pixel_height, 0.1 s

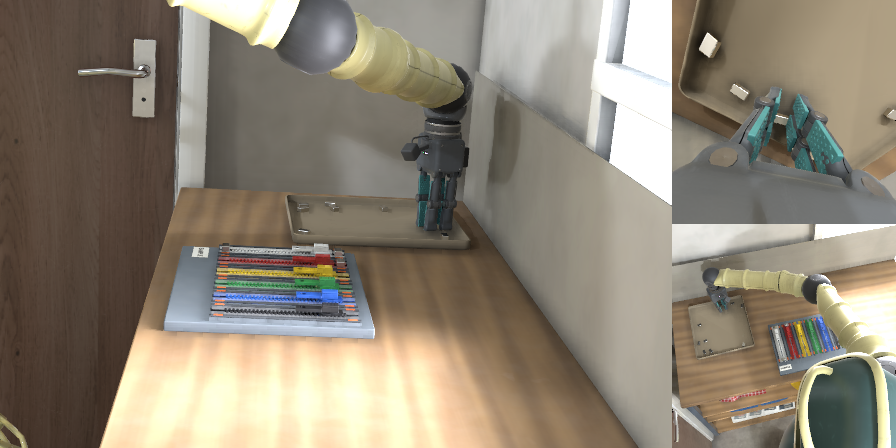R 206 483 1914, 0 100 0, -37 0 93, 19. Base. Camera 509, 2 26 97, 100 -6 0

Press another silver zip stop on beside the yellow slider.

R434214031500500500481 B500500500
